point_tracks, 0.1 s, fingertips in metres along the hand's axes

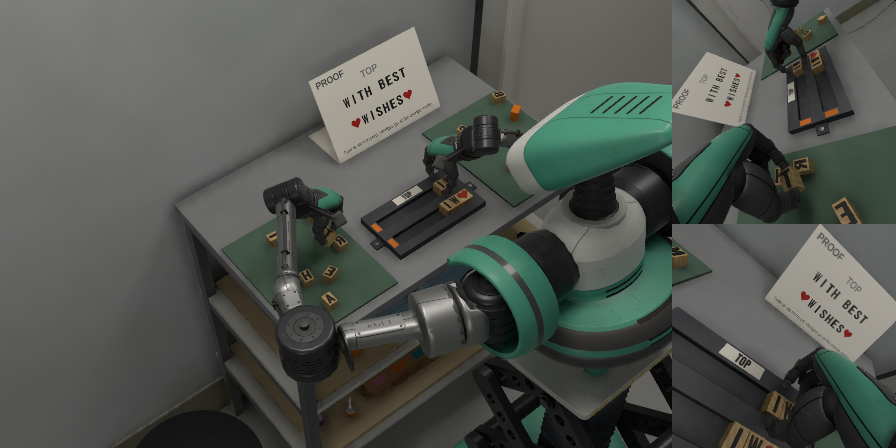R 224 -93 1978, 5 67 74, -61 -57 56, 23, tips 15 20 125, 15 73 126, 7 44 65, -10 42 58, -22 41 52. L -14 17 1853, 4 67 74, -53 65 -55, 13, tips 15 -25 124, 15 -63 125, 6 -44 63, -10 -41 57, -22 -41 52. Base. Camera 2315, -5 -66 -75
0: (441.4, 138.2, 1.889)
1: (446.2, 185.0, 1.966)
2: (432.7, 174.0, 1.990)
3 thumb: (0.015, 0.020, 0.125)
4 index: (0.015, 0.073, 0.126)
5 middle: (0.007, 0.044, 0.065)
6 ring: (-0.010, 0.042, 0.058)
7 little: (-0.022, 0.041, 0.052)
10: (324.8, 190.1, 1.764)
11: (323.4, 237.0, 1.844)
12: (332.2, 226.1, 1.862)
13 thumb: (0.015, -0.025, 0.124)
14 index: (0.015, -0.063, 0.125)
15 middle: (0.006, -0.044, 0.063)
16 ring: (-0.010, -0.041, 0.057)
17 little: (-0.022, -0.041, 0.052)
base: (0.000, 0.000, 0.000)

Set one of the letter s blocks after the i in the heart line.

0: (443.2, 129.2, 1.881)
1: (448.9, 177.4, 1.957)
2: (433.3, 165.0, 1.984)
3 thumb: (0.015, 0.016, 0.125)
4 index: (0.015, 0.078, 0.125)
5 middle: (0.007, 0.044, 0.071)
6 ring: (-0.010, 0.040, 0.062)
7 little: (-0.021, 0.040, 0.057)
10: (352.0, 174.2, 1.781)
11: (352.4, 219.3, 1.865)
12: (354.8, 212.2, 1.877)
13 thumb: (0.016, -0.040, 0.121)
14 index: (0.017, -0.049, 0.121)
15 middle: (0.006, -0.045, 0.062)
16 ring: (-0.010, -0.042, 0.056)
17 little: (-0.021, -0.041, 0.052)
